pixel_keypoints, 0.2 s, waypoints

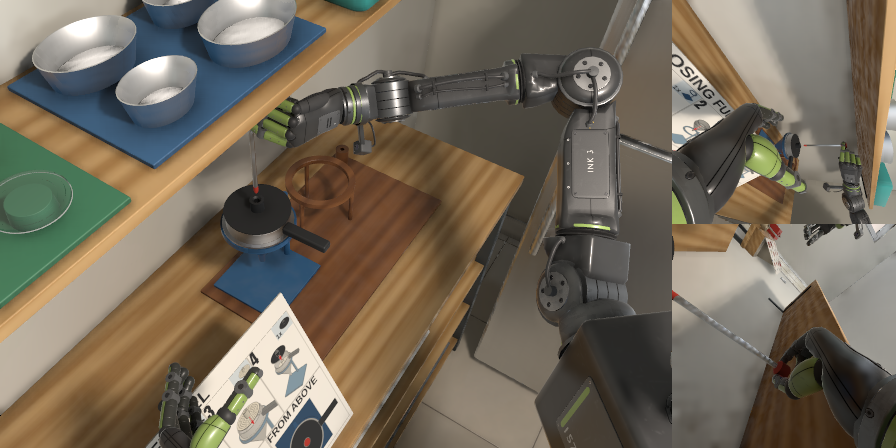R -131 -174 938, -94 -31 11, -31 72 -62, 8, tips 15 31 124, 15 63 125, 7 45 62, -10 43 56, -22 41 51. L -148 182 732, 22 -80 56, 88 -9 -47, 96, tips 15 12 123, 21 -106 124, 4 -106 125, -13 -107 122, -28 -104 102. Base. Camera 1060, 3 -65 -76

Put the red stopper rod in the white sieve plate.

R487371507417331504413343509t502519494i503481493r500500500l501499500 L341868500416726500341722500t500500500
